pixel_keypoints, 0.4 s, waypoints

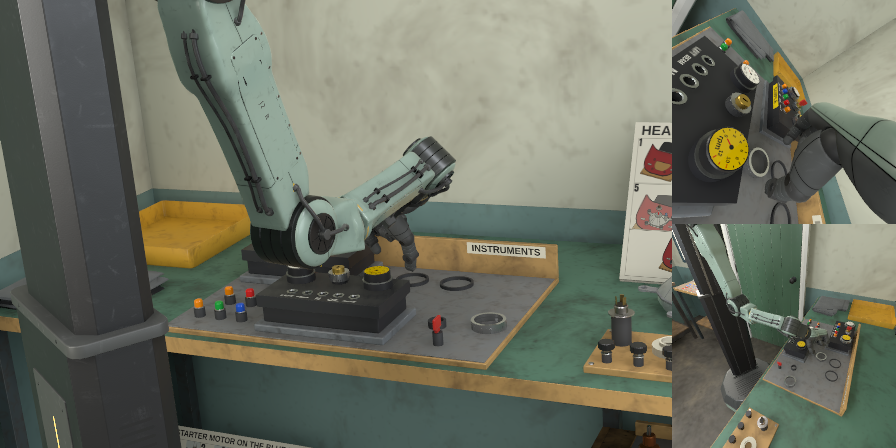R 101 54 2014, 21 78 58, -67 -32 67, 44, tips 19 13 149, 19 99 150, 8 52 90, -13 48 79. Base. Camera 747, -9 -95 -29

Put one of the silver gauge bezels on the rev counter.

R545466501571555500546535502t500500500i500500500m500500500r499501500 B500500500
